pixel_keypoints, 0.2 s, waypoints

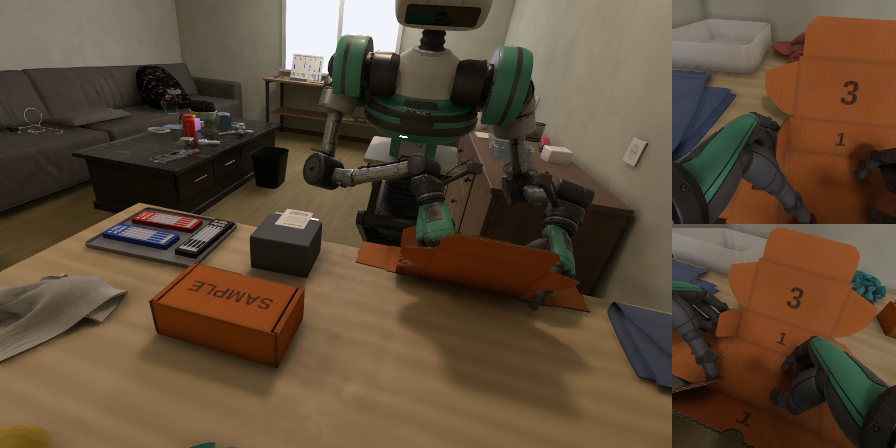R 252 86 730, 35 88 34, -25 43 -86, 18, tips 15 24 124, 15 70 125, 6 44 74, -10 40 66, -21 39 60. L 360 118 672, -66 68 32, -13 -53 84, 87, tips 14 28 115, 15 -105 123, 6 -44 74, -10 -40 66, -21 -39 60. Base. Camera 412, 8 -88 -46

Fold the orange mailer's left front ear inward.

R601492506613559504613571512t494500501i499500500m500500500r500500500l500500500 L758545468684571476710623475t499500500i500500500m500500501r500500500l500500500 B500500500
